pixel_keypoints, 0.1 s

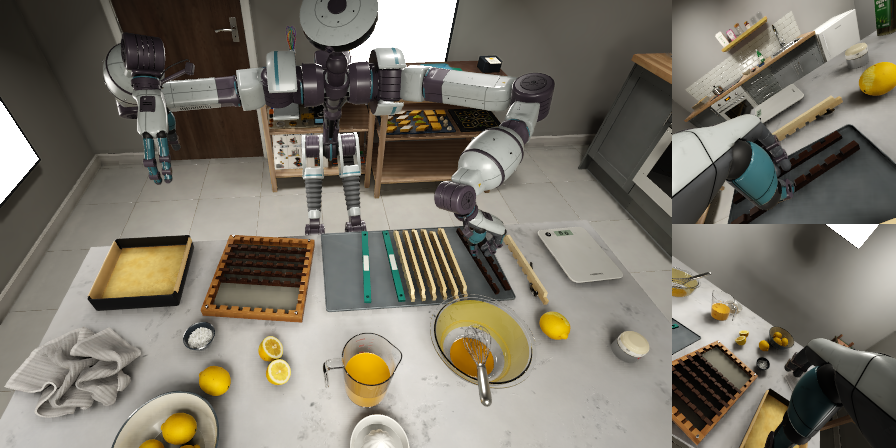R -423 -163 958, -1 72 69, 10 69 -72, 119, tips 21 -14 152, 30 130 154, 6 130 155. L 450 83 1163, 5 71 70, -98 16 -8, 15, tips 21 -40 153, 30 -75 154, 6 -76 154. Base. Camera 913, 0 -72 -70

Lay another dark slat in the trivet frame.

R319339500t500500500i500500500m500500500 L651501494637544494645542494t500501500m500500500 B500500500
